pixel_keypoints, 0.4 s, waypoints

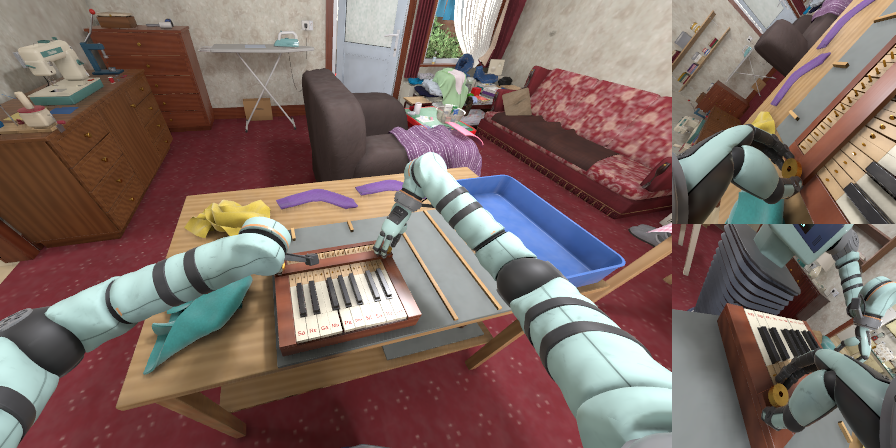R 132 61 609, -4 72 69, -74 44 -50, 32, tips 13 17 104, 20 62 106, 6 62 105. L -132 96 553, -4 73 68, 25 67 -70, 18, tips 13 -25 104, 20 -56 105, 5 -54 105. Base. Head -12 33. Camera 547, 4 -72 -69

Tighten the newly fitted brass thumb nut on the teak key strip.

R561481500556528497545541503t500500500i500500500m500499500 L435506498439565513446556487t503473488i497517494m499513493 B500500500 E501500
